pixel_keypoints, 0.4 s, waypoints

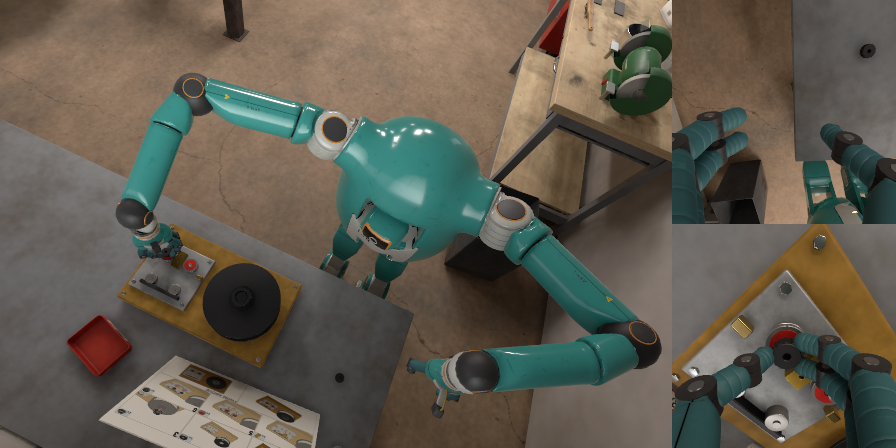R -473 77 1012, -14 43 89, 87 -38 31, 15, tips 0 -16 145, 12 17 146, -12 15 146. L 213 362 855, -15 44 89, -86 -50 10, 62, tips 0 40 146, 12 -39 146, -12 -39 147. Base. Camera 1103, 14 -43 -89

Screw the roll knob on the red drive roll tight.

R316513500326537506332541494t500522489i500479491m500482492 L611724500573714500606744500t500500500i500500500m500499500 B500500500
